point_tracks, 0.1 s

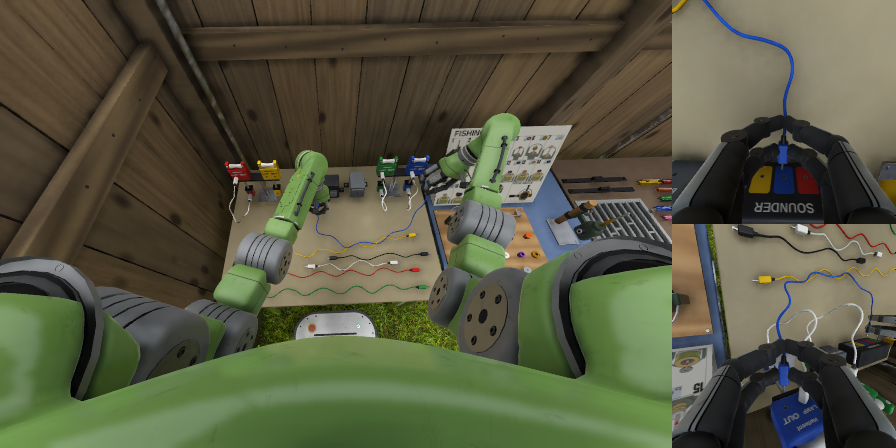R 319 -127 791, -43 44 79, -90 -13 -42, 0, tips 19 -3 146, 18 5 147, -18 10 146, -18 -12 146. L -71 -61 885, 0 43 90, -100 4 -2, 0, tips 18 4 146, 18 -5 147, -18 -11 146, -18 10 145. Base. Camera 817, 0 -45 -89
0: (455.4, 164.3, 0.697)
1: (428.4, 187.2, 0.796)
2: (424.2, 186.1, 0.787)
3: (0.019, -0.003, 0.146)
4: (0.018, 0.005, 0.147)
5: (-0.018, 0.010, 0.146)
6: (-0.018, -0.012, 0.146)
10: (314.3, 190.1, 0.777)
11: (314.3, 207.6, 0.885)
12: (319.4, 207.4, 0.886)
13: (0.018, 0.004, 0.146)
14: (0.018, -0.005, 0.147)
15: (-0.018, -0.011, 0.146)
16: (-0.018, 0.010, 0.145)
base: (0.000, 0.000, 0.000)

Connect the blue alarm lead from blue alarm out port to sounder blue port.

0: (454.9, 163.8, 0.699)
1: (428.1, 186.7, 0.798)
2: (423.9, 185.6, 0.790)
3: (0.019, 0.035, 0.114)
4: (0.018, -0.047, 0.093)
5: (-0.018, -0.041, 0.099)
6: (-0.018, 0.039, 0.100)
10: (314.3, 189.7, 0.780)
11: (314.3, 207.2, 0.888)
12: (319.4, 207.0, 0.888)
13: (0.018, -0.034, 0.114)
14: (0.018, 0.047, 0.095)
15: (-0.018, 0.040, 0.100)
16: (-0.018, -0.039, 0.101)
base: (0.001, 0.000, 0.000)
